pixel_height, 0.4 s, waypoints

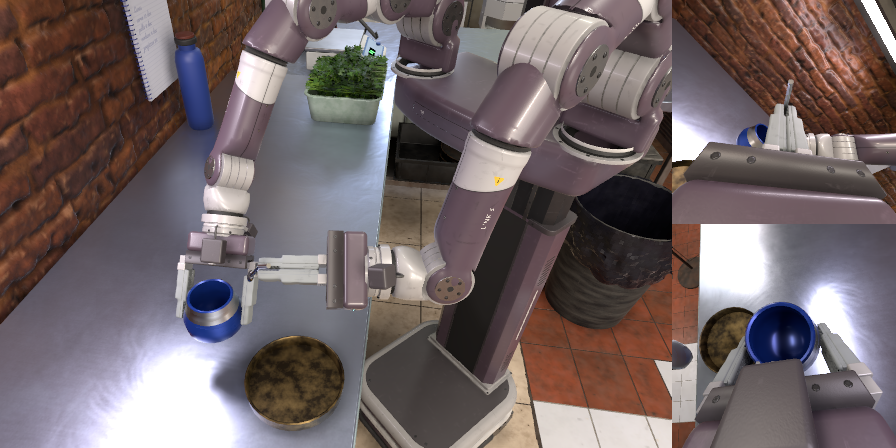R -181 552 457, -8 74 -67, -99 0 12, 91. L -79 404 404, -100 -3 -2, 0 -61 79, 4. Camera 667, 1 63 78, 100 -1 0

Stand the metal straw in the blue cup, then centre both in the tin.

R213311116500500500485 L234280235484496512496
